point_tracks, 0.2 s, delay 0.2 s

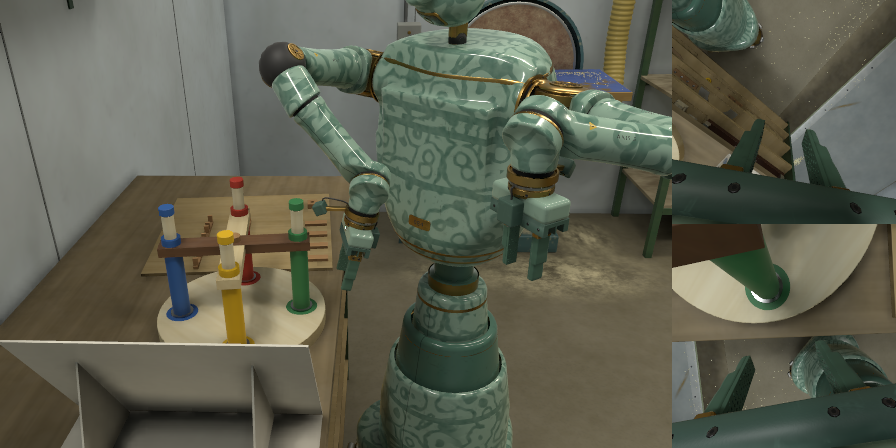R 18 105 1296, -23 88 41, -11 -44 89, 70. L 279 59 929, 3 89 45, 45 39 -81, 44. Base. Camera 769, -2 -89 -45
0: (357.9, 222.8, 1.247)
1: (346.6, 284.8, 1.256)
2: (341.1, 262.4, 1.337)
10: (529.7, 188.9, 0.875)
11: (536.5, 271.9, 0.903)
12: (506.9, 253.3, 0.954)
base: (0.000, 0.000, 0.000)

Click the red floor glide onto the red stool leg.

0: (353.7, 235.7, 1.259)
1: (342.5, 297.0, 1.268)
2: (337.4, 274.1, 1.348)
10: (530.1, 188.9, 0.875)
11: (537.0, 272.1, 0.902)
12: (507.1, 253.3, 0.955)
